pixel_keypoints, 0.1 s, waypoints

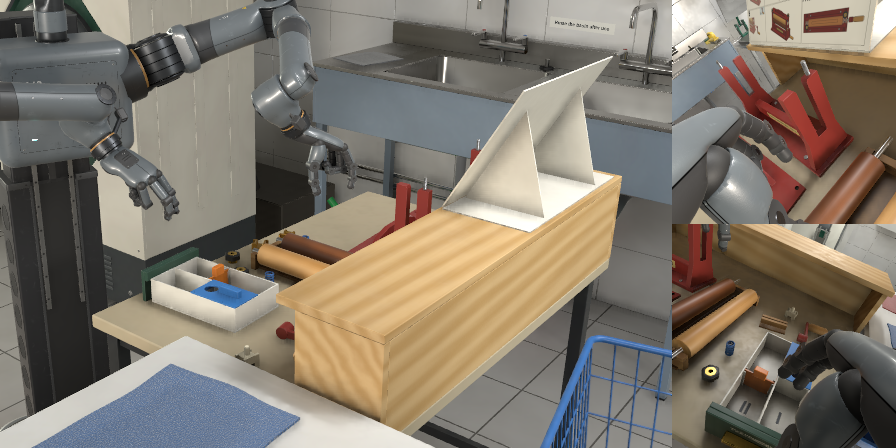R -369 -38 1803, 15 79 59, 82 23 -52, 78, tips 17 0 124, 28 94 125, 6 94 125, -13 40 66. L -7 -81 1850, 10 96 25, -85 22 -48, 39, tips 17 -8 124, 27 -84 125, 6 -44 74, -13 -40 66. Base. Camera 837, 2 -93 -38

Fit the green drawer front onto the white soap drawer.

R295384497292450499332469494t500487498i502512498m500512500r500500500 L490355499485444500507436499t500500500i500500500m500500500r500500500 B501500500
